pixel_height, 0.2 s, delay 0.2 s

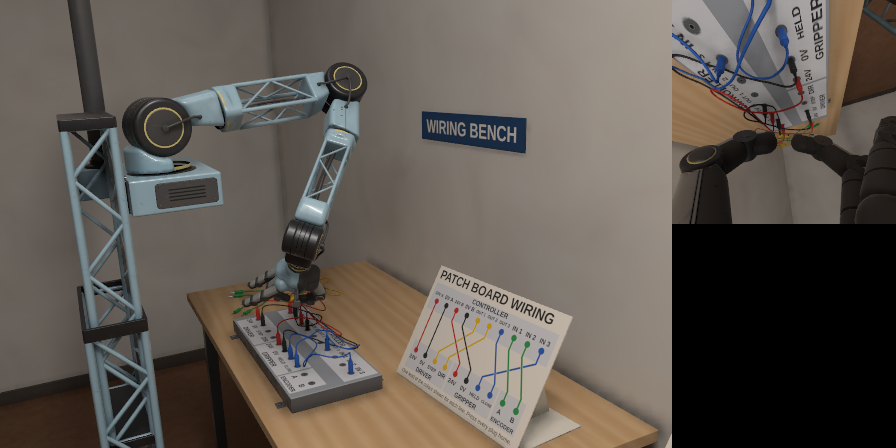R -143 586 1533, -17 77 62, -98 -18 -4, 16, tips 0 -21 158, 30 122 159, 0 19 160, -30 116 165. Base. Camera 765, -1 24 97, 100 5 0

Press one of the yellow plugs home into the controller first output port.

R304278215475517515499t500500500i500503497m500500500r500508493 B500500500
